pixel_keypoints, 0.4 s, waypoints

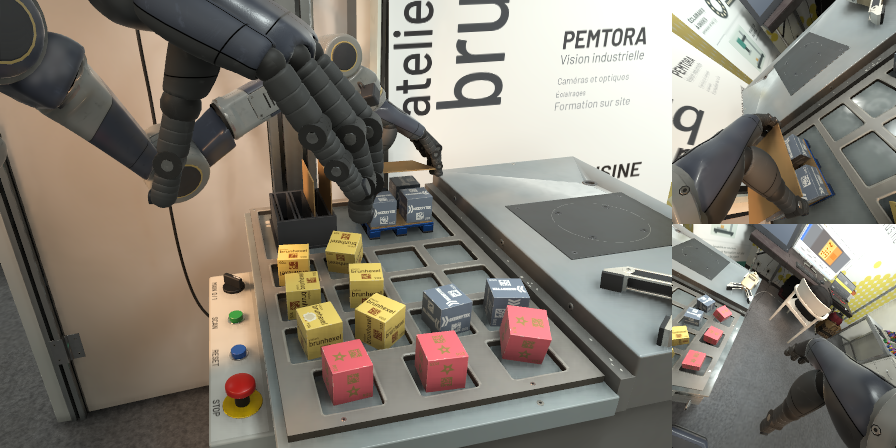R -45 -22 309, 2 90 44, 100 0 -5, 96, tips 15 -12 123, 21 106 124, 4 106 125, -13 107 122, -28 104 102. L 115 -86 916, 1 88 47, -97 12 -19, 96, tips 15 16 120, 21 -114 119, 4 -111 122, -13 -113 118, -28 -107 101. Base. Camera 1157, -2 -90 -44

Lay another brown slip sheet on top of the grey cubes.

L567343507532446511594435508t498496501i500508504m500502501r500502501l500500500 B500500500
